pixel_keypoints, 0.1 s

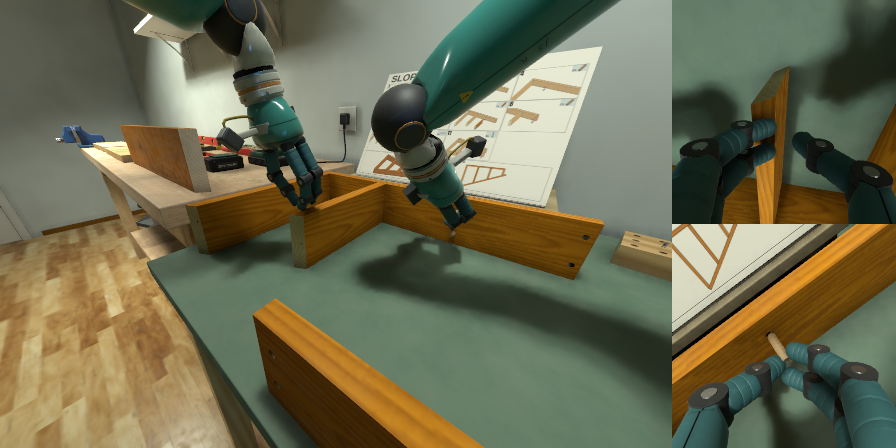R 215 -18 420, 59 44 68, 33 64 -70, 0, tips 0 -7 145, 12 10 147, -12 5 146. L -61 -44 376, 25 84 49, -76 -15 64, 13, tips 0 16 145, 12 -14 146, -12 -14 147. Base. Head 0 25. Camera 236, 0 -91 -42

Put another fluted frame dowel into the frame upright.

R594429509t500504498i500495498m500500500 L436359512456466515470471507t500500500i500489505m500500500 B500500500
